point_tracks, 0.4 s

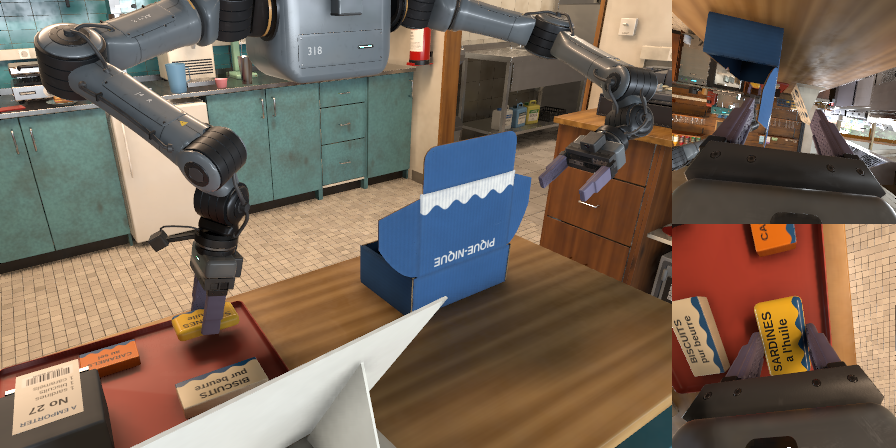R -222 156 851, -20 94 29, -47 -35 81, 59. L 449 -75 985, -74 64 -22, 53 34 -78, 80. Base. Camera 537, -2 -91 -41
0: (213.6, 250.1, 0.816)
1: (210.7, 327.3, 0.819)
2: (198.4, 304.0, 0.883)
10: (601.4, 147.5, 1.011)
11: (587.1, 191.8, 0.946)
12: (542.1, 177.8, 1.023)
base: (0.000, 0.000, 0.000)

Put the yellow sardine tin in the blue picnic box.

0: (211.7, 239.3, 0.807)
1: (207.9, 316.1, 0.814)
2: (197.1, 295.7, 0.870)
10: (601.4, 147.6, 1.011)
11: (587.0, 192.0, 0.945)
12: (542.0, 177.9, 1.023)
